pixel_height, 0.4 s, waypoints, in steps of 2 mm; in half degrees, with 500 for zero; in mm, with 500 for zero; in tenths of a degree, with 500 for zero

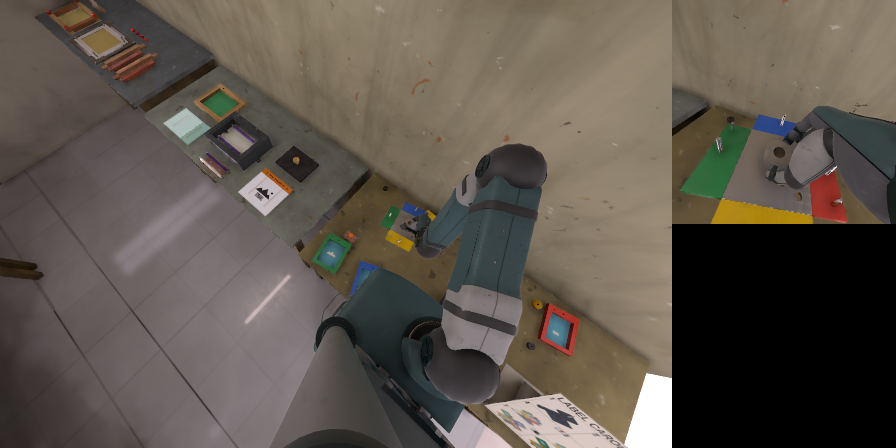R 309 875 340, -28 91 29, 72 0 69, 19, tips 14 22 124, 15 68 125, 6 45 63. Base. Camera 1892, 0 93 36, 100 0 0

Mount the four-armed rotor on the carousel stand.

R437255514500544502485t504527492i504475491m500500500 B500500500
